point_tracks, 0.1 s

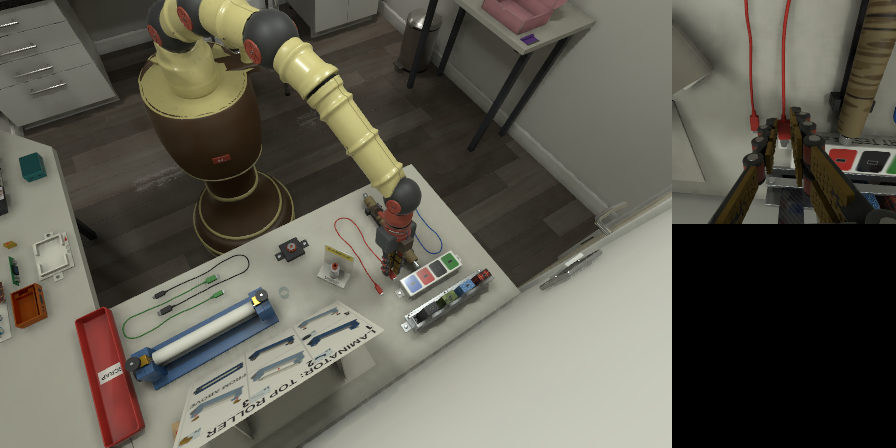R 150 122 946, 2 66 75, 82 -45 36, 15. Base. Camera 1757, 4 -47 -88
0: (393.4, 240.1, 0.856)
1: (384.1, 269.8, 0.940)
2: (393.6, 263.6, 0.953)
base: (0.000, 0.000, 0.000)

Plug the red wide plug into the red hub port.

0: (398.5, 235.6, 0.856)
1: (386.7, 267.0, 0.936)
2: (393.2, 261.5, 0.950)
